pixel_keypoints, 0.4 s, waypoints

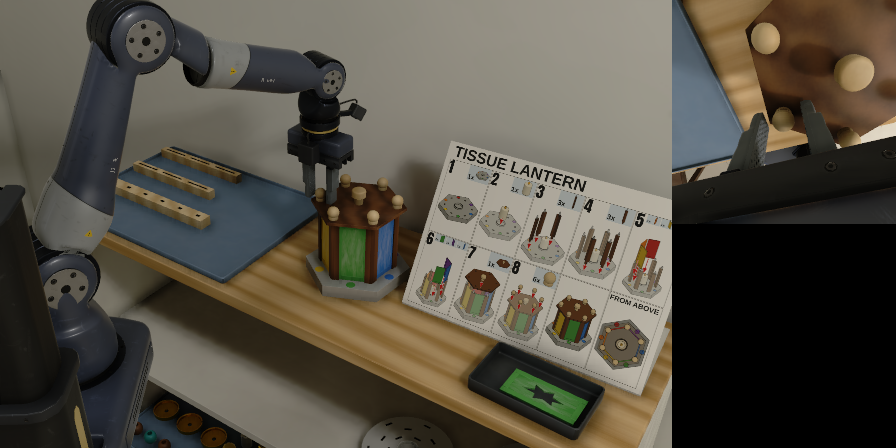R -27 -56 1371, 0 85 53, 83 30 -48, 36. Base. Camera 842, 1 -85 -53

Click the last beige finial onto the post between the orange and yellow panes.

R481340486
